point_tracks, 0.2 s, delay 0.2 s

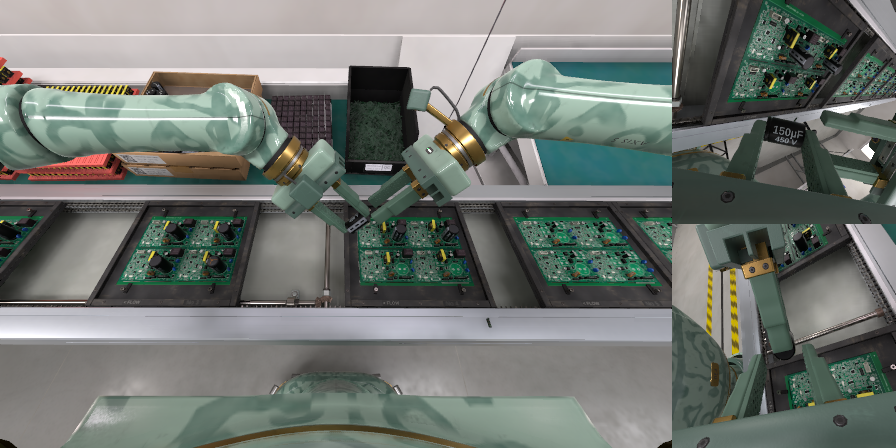R 70 -28 363, -71 56 43, 1 -61 79, 38. L 26 -11 376, 71 56 44, 71 -57 -42, 37. Base. Head 0 57. Camera 496, 0 -54 -84
0: (446.2, 154.9, 0.312)
1: (380.6, 216.2, 0.340)
2: (375.5, 196.8, 0.386)
10: (294.4, 168.9, 0.324)
11: (363.6, 206.0, 0.364)
12: (338.5, 225.8, 0.388)
base: (0.000, 0.000, 0.000)
head: (0.002, 0.999)

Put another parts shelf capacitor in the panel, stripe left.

0: (428.8, 167.4, 0.323)
1: (366.7, 225.6, 0.352)
2: (363.3, 205.6, 0.398)
10: (294.4, 168.8, 0.323)
11: (361.7, 207.4, 0.365)
12: (340.1, 224.4, 0.386)
